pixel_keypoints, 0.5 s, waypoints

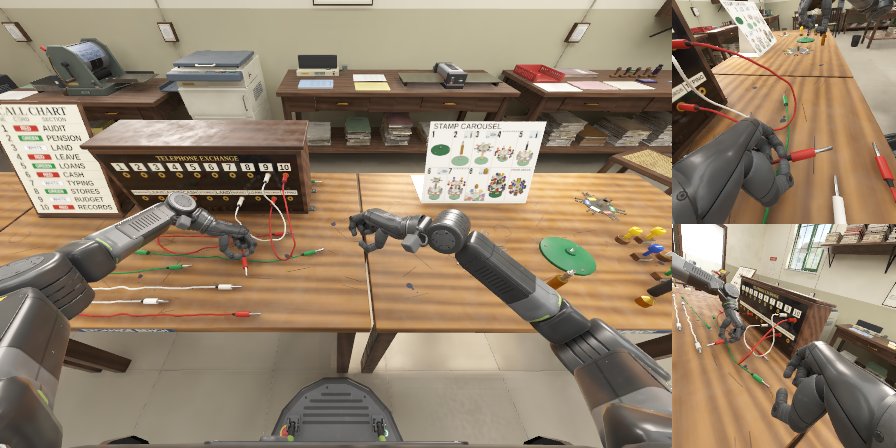R 52 43 582, -53 56 64, -54 -80 26, 7, tips 18 31 106, 18 63 108, 7 44 74, -10 40 66, -21 39 59. L -278 104 684, 24 92 32, -87 35 -34, 0, tips 17 -38 106, 19 -54 108, 7 -45 64, -10 -43 57, -22 -41 52. Base. Head 0 46. Camera 610, 0 -68 -73

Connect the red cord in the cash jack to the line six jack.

R550482499523531498515515501t500500500i500500500m500500500r500500500l500500499 L377492435397548441403542448t501495497i501505497m500500500r500500500l500499500 B500500500
